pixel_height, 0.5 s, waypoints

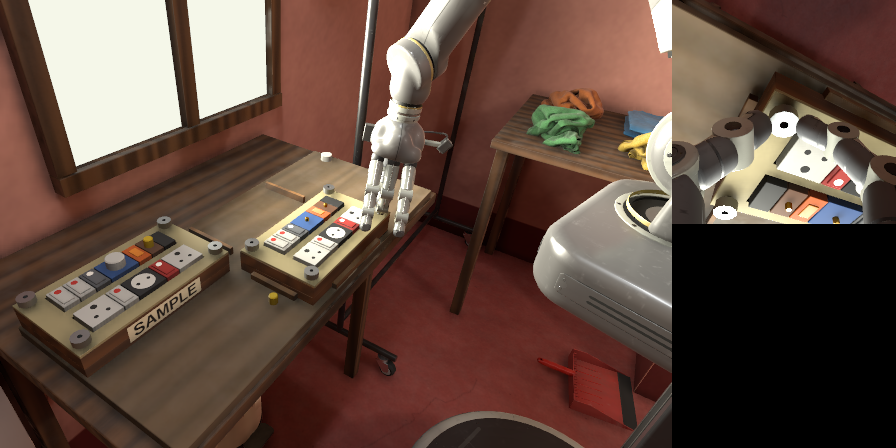R 126 473 783, -9 99 -5, -11 -6 -99, 17, tips 0 -21 175, 30 120 161, 0 19 177, -30 117 163. Camera 566, 4 57 82, 100 -7 0

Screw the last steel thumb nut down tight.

R382200092489621493483t500508497i500485510m500489496r500487509
